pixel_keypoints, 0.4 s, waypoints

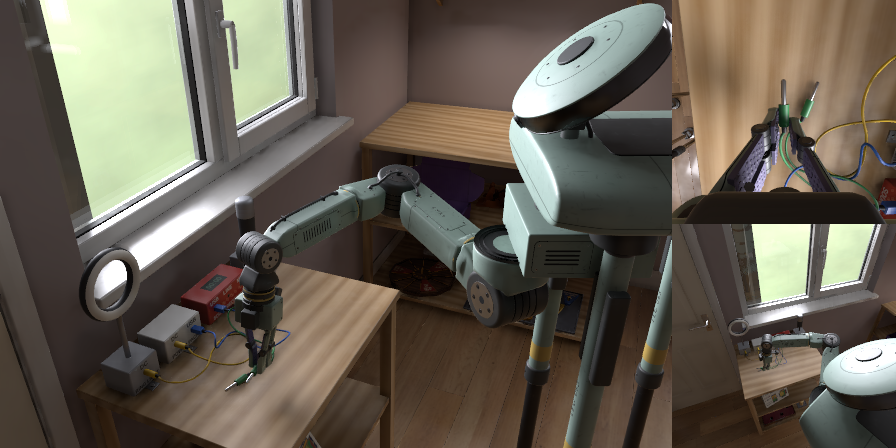R -161 283 1284, -5 93 37, -93 -18 32, 12. Base. Camera 1664, -3 -88 -47

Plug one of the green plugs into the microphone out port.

R468588519451651534445642532 B500500500
